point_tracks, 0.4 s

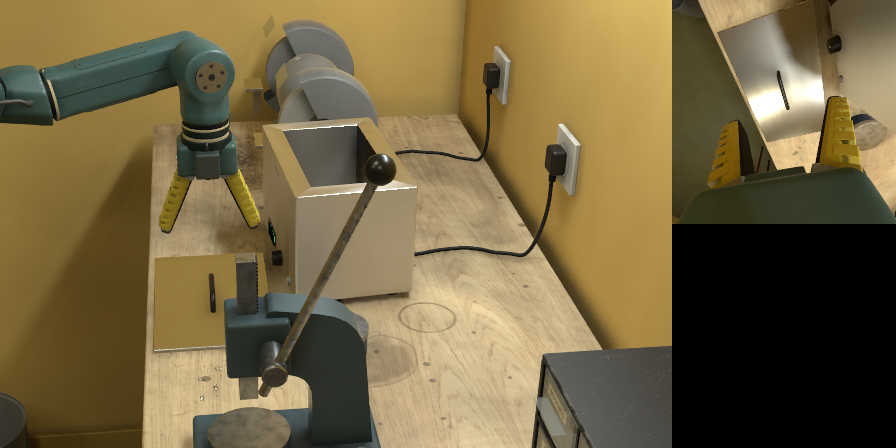R -177 4 1576, -1 89 45, 99 -5 12, 91. Base. Camera 838, 1 -89 -45
0: (205.5, 147.3, 1.521)
1: (169.0, 227.9, 1.569)
2: (248.5, 224.0, 1.583)
base: (0.000, 0.000, 0.000)

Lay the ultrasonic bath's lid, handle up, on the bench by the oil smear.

done
